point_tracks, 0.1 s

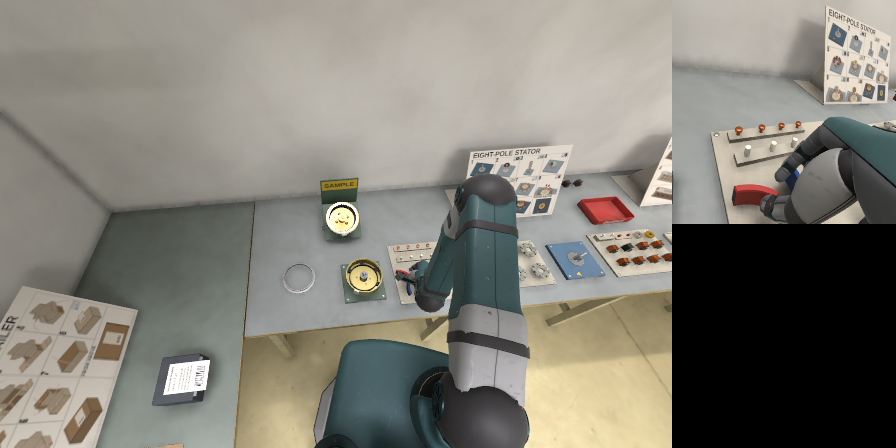R 267 178 990, -28 26 92, 66 -64 38, 8, tips 16 30 124, 16 64 125, 6 42 71. Base. Head 14 55. Camera 1758, 0 -57 -82
0: (427.8, 268.2, 0.879)
1: (406.0, 274.4, 0.984)
2: (410.3, 268.9, 0.995)
3: (0.016, 0.030, 0.124)
4: (0.016, 0.064, 0.125)
5: (0.006, 0.042, 0.071)
base: (0.000, 0.000, 0.000)
head: (0.244, 0.959)

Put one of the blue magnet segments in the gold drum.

0: (429.2, 266.0, 0.866)
1: (406.9, 272.6, 0.972)
2: (411.2, 267.0, 0.982)
3: (0.016, 0.029, 0.124)
5: (0.006, 0.043, 0.073)
